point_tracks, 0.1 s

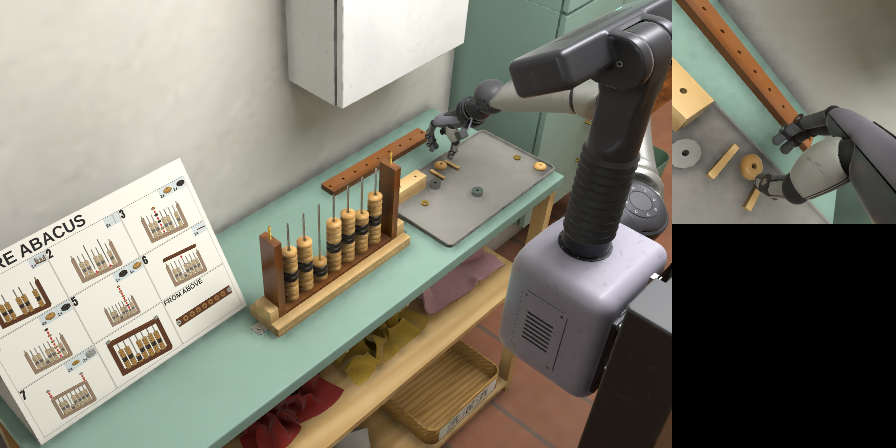R 234 -163 1739, 0 75 66, -69 -48 54, 33, tips 13 17 105, 20 62 106, 6 62 105, -8 34 56. Base. Camera 1086, 0 -75 -66
0: (446.3, 102.7, 1.660)
1: (450.5, 154.2, 1.725)
2: (432.1, 144.0, 1.753)
3: (0.013, 0.017, 0.105)
4: (0.020, 0.062, 0.106)
5: (0.006, 0.062, 0.105)
6: (-0.008, 0.034, 0.056)
base: (0.000, 0.000, 0.000)

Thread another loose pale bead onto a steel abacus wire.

0: (446.3, 104.4, 1.662)
1: (450.4, 155.6, 1.728)
2: (432.2, 145.5, 1.756)
4: (0.020, 0.061, 0.106)
5: (0.006, 0.061, 0.105)
6: (-0.008, 0.034, 0.055)
